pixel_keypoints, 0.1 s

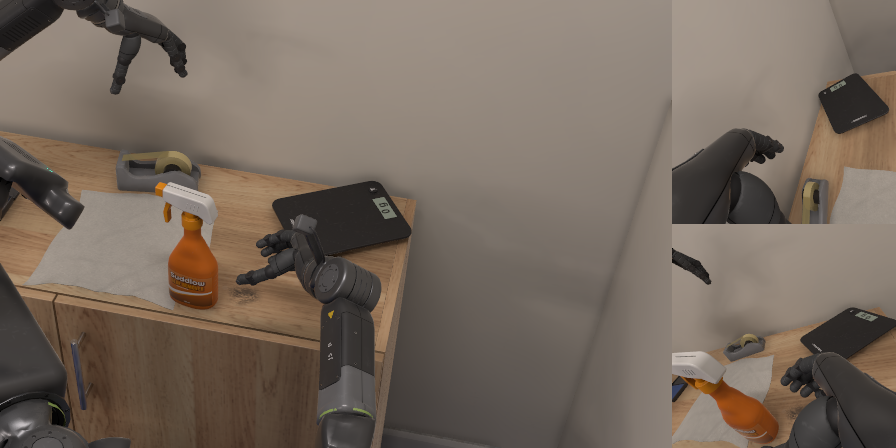R -124 59 1554, -85 21 48, 31 -55 78, 71, tips 15 4 124, 21 90 125, 4 90 125, -12 91 122, -27 92 108. L -307 -239 1654, -6 76 64, -82 32 -47, 96, tips 15 12 123, 21 -106 124, 4 -106 125, -13 -107 122, -28 -104 102. Camera 1990, 6 -76 -64

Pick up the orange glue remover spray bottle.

R480562527400593523424537522t500499500i500500500m500501500r500500500l500500500 L309183500281295500345268500
